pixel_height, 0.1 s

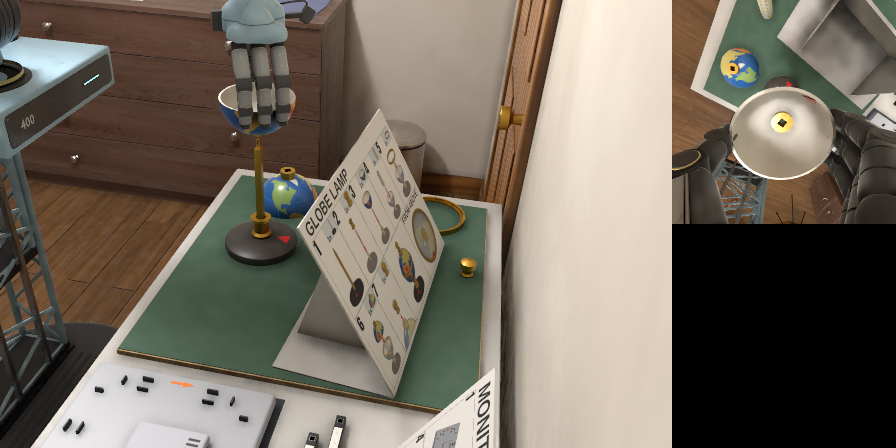R -120 433 1050, 1 100 -2, 27 -3 -96, 119, tips 0 -73 176, 30 63 178, 0 69 178, -30 62 178. Base. Camera 745, 2 54 84, 100 -3 0

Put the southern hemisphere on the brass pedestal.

R256105301498495499485t500515502i500491500m500489501r500492500 B500500500
